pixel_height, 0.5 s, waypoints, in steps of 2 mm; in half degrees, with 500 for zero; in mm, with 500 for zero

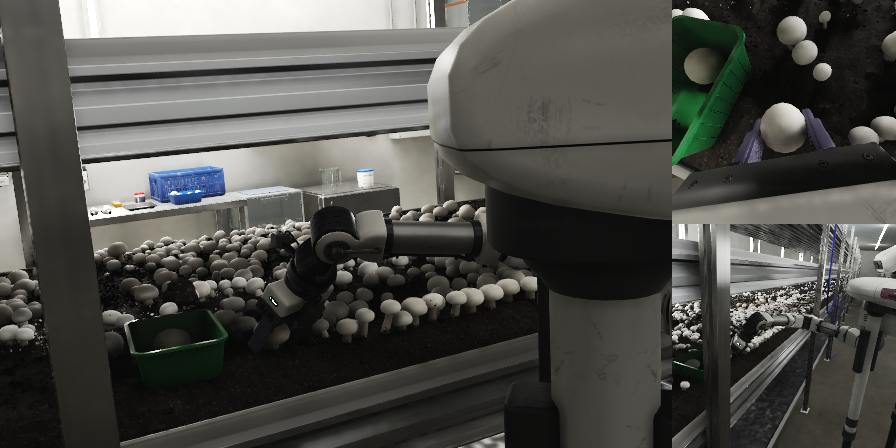R -131 348 1058, -52 76 39, 60 0 80, 50. Camera 1380, -1 16 99, 100 8 0

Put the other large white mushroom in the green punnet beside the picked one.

R257297550508527508497
